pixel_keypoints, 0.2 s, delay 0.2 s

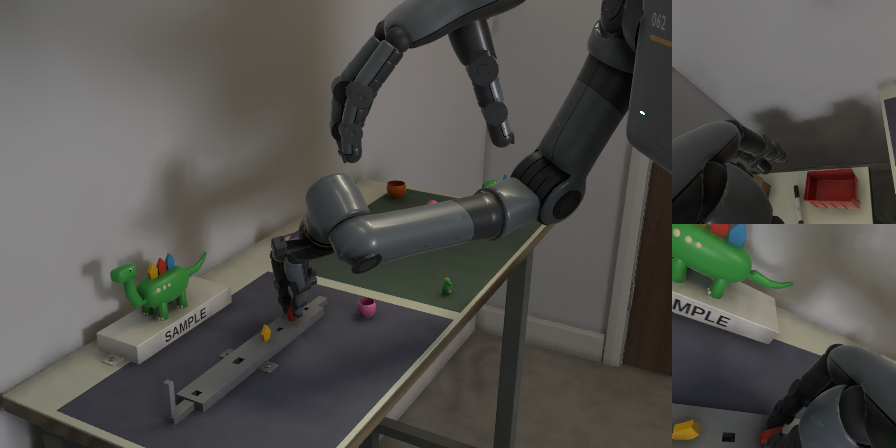R -65 124 1265, 1 93 38, -52 -32 80, 0, tips 16 36 124, 24 53 126, 6 44 74, -13 40 67. L 68 -70 632, 0 93 38, 100 -3 7, 96, tips 17 13 122, 29 -106 123, 6 -107 125, -18 -107 121. Base. Camera 631, 0 -93 -38

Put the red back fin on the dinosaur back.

R454489493460603491453594494t502511497i499491497m500500495r500500495 L594130500 B500500500
